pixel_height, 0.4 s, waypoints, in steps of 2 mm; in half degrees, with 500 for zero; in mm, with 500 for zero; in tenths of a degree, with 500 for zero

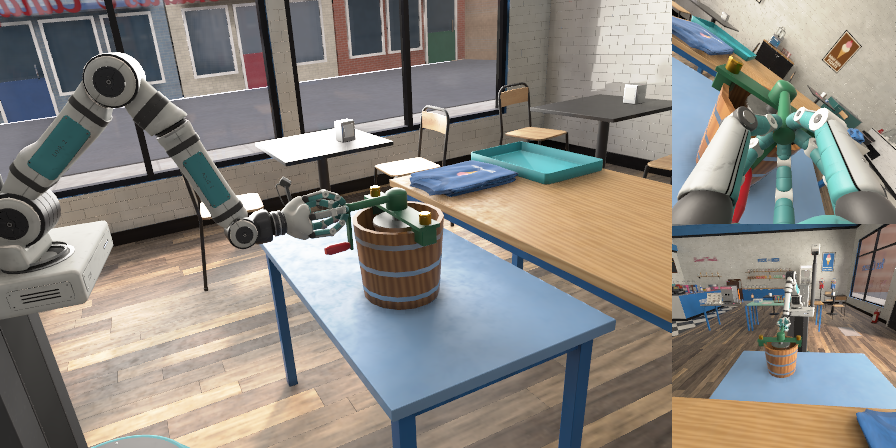R -29 417 1141, 92 2 39, 36 30 -88, 19, tips 0 -17 146, 17 -6 146, 10 14 146, -10 14 146, -17 -6 146. Base. Camera 1412, -4 37 93, 100 10 0

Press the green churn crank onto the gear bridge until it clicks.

R340209497500500500507t500495499i504499499m503504500r498504500l496499500 B500500500
